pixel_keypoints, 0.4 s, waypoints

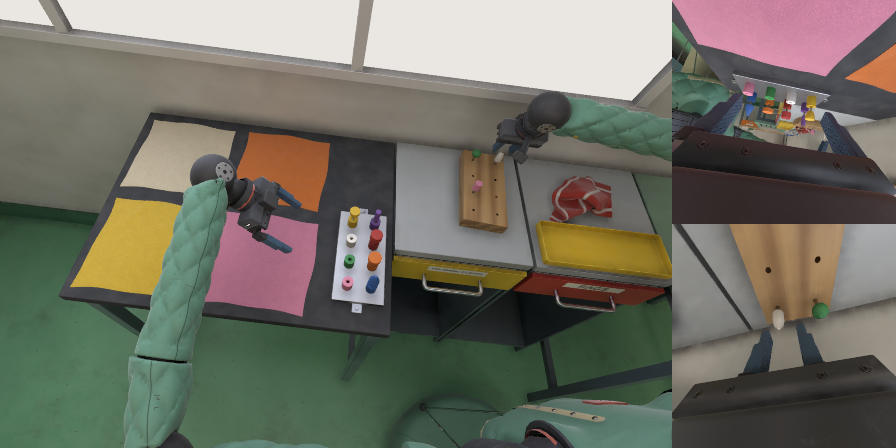R 467 -211 1039, -3 19 98, -99 -15 0, 35. L -104 4 858, 65 46 60, 13 -85 51, 110. Base. Camera 1709, 7 -51 -86

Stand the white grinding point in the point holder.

R681377545669404540650399540 L413462501 B500500500
